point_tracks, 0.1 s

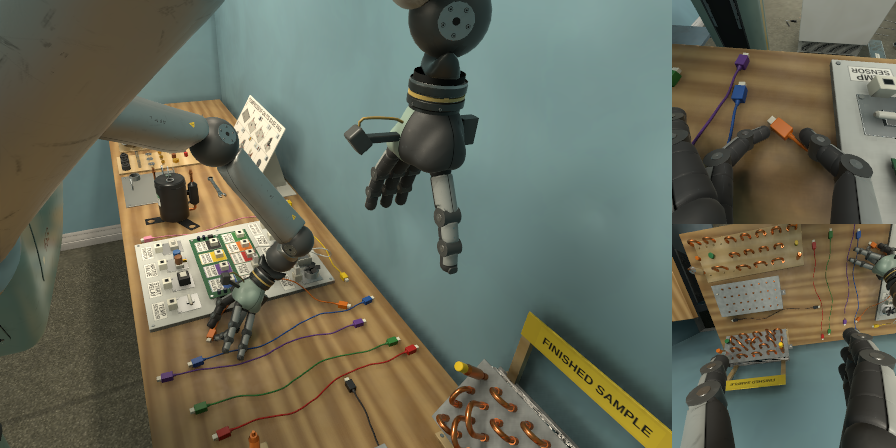R 96 0 549, -5 85 53, -38 -50 78, 126, tips 0 -75 145, 23 74 147, 0 74 147, -23 74 147. L -285 250 1069, -67 74 -2, -49 -42 76, 33, tips 0 27 145, 23 -102 129, 0 -24 146, -23 -103 129. Base. Camera 807, 5 -85 -53
0: (429.3, 129.2, 0.486)
1: (447.7, 256.7, 0.492)
2: (385.9, 195.8, 0.606)
3: (0.000, -0.075, 0.145)
4: (0.023, 0.074, 0.147)
5: (0.000, 0.074, 0.147)
6: (-0.023, 0.074, 0.147)
10: (249.5, 290.1, 1.071)
11: (212.4, 321.2, 1.089)
12: (218.9, 334.5, 1.048)
13: (0.000, 0.027, 0.145)
14: (0.023, -0.102, 0.129)
15: (0.000, -0.024, 0.146)
16: (-0.023, -0.103, 0.129)
base: (0.000, 0.000, 0.000)

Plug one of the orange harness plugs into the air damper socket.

0: (429.0, 128.9, 0.487)
1: (447.6, 256.2, 0.493)
2: (385.8, 195.7, 0.607)
10: (248.9, 284.7, 1.064)
11: (211.5, 315.6, 1.083)
12: (218.5, 329.9, 1.040)
13: (0.000, 0.030, 0.146)
